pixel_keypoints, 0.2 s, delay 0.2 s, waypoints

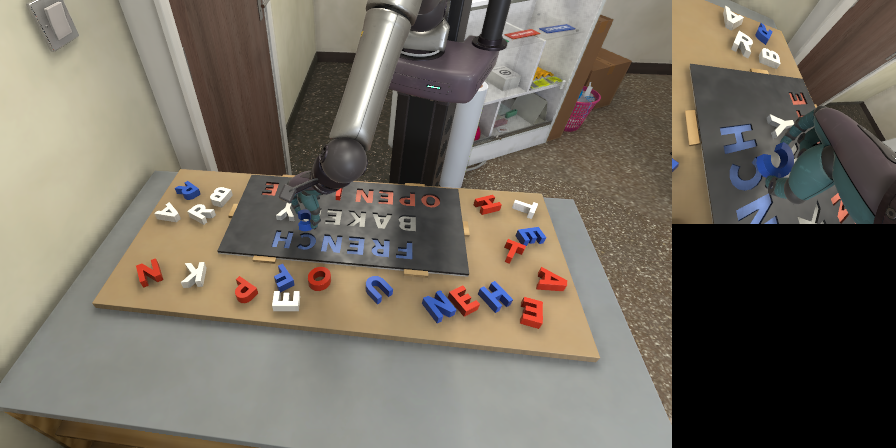R -67 -18 867, 1 70 71, -63 -55 55, 28, tips 15 16 124, 16 74 125, 6 45 62, -10 42 56, -22 42 51. Base. Camera 682, -2 -70 -71

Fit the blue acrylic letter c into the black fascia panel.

R465440488472510493466496486t501514498i502487497m500499501r500499501l501500500
